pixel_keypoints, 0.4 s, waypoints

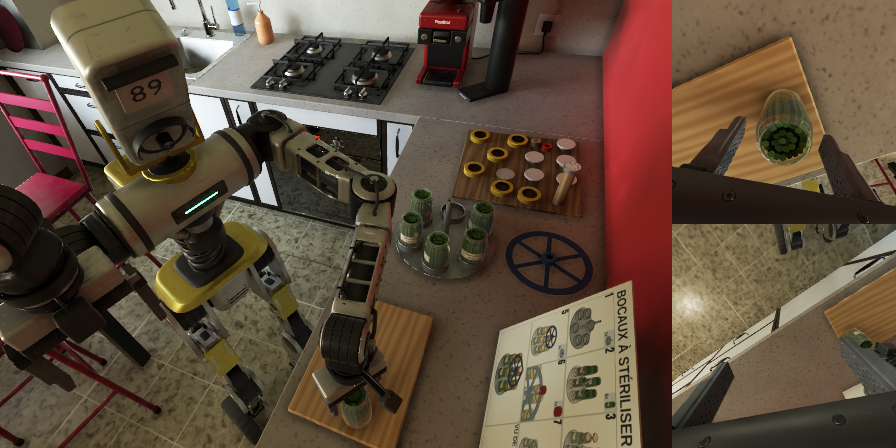R -272 145 490, 10 68 73, 69 -58 44, 110. L 32 304 715, 9 68 73, -85 43 -30, 76. Base. Camera 1725, -10 -68 -73

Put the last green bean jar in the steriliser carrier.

R218593500 L513717521495782519539737518 B500500500
